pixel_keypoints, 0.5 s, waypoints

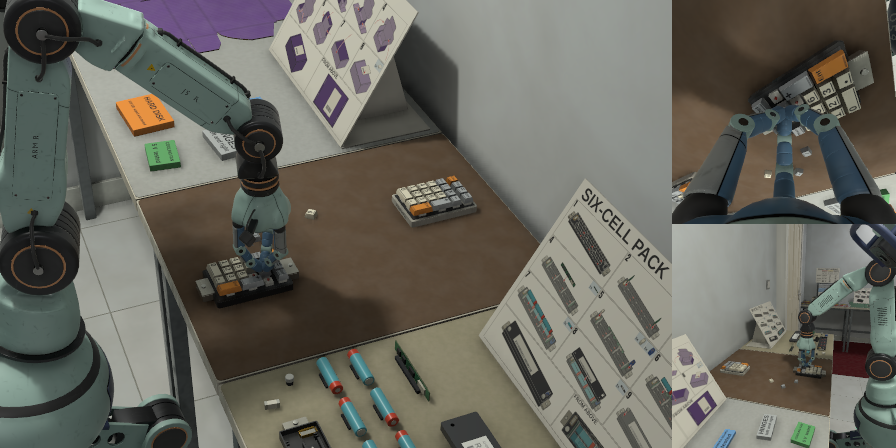R -117 62 1822, 0 80 60, -76 -39 52, 0, tips 0 -6 147, 7 4 148, -6 4 147. Base. Camera 1199, 1 -80 -61

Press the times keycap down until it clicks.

R426460498440560493415539504t500525482i468481471m531481472 B500500500
